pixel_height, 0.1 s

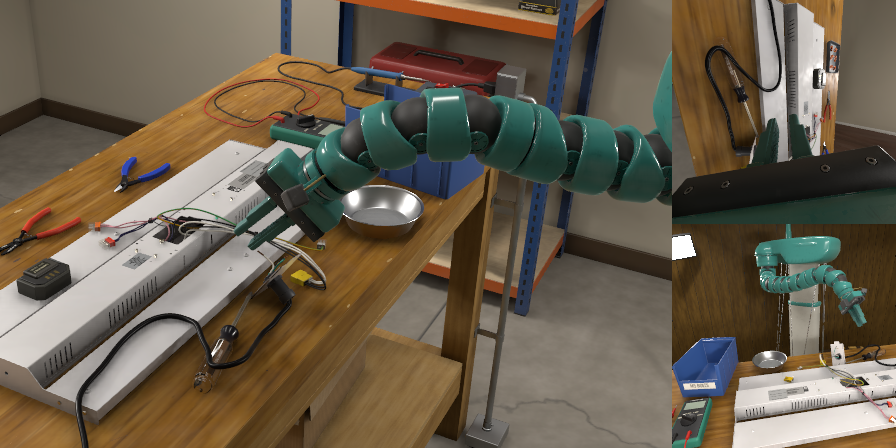R -92 637 1100, -69 71 15, -69 -71 14, 16. Camera 808, 2 49 87, 100 -3 0

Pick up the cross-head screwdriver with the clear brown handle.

R250247147
